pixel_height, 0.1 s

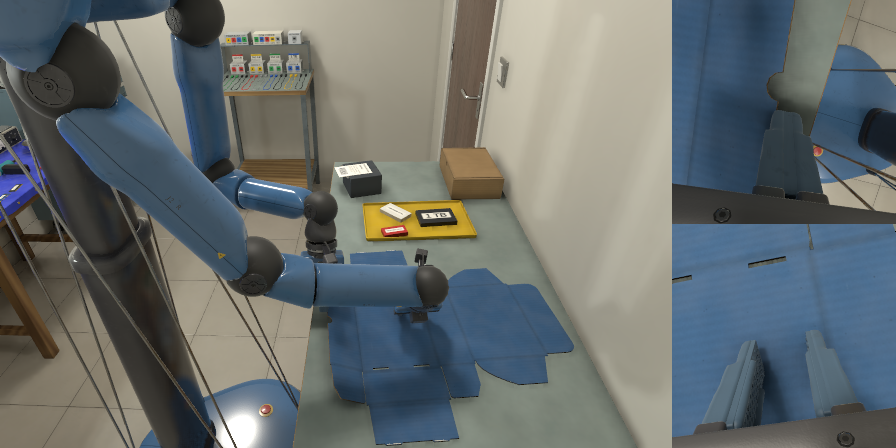R 145 724 736, -2 81 58, 100 -1 5, 34. L -52 699 727, -1 94 -35, -100 -3 -5, 0. Base. Camera 745, -2 55 83, 100 3 0

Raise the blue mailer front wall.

R407311007499500501501 L331297066500500493500 B500500500
